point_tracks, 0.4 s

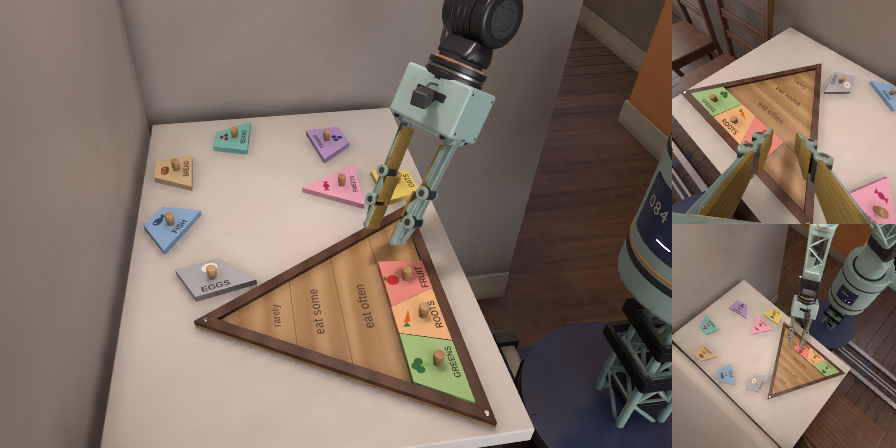R 85 -3 933, -37 88 30, -68 -47 56, 44. Camera 698, 0 -76 -65
0: (418.6, 152.3, 0.897)
1: (402.8, 230.7, 0.915)
2: (373.7, 212.0, 0.950)

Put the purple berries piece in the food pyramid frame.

0: (404.2, 134.2, 0.922)
1: (376.4, 206.6, 0.947)
2: (358.7, 185.3, 0.991)
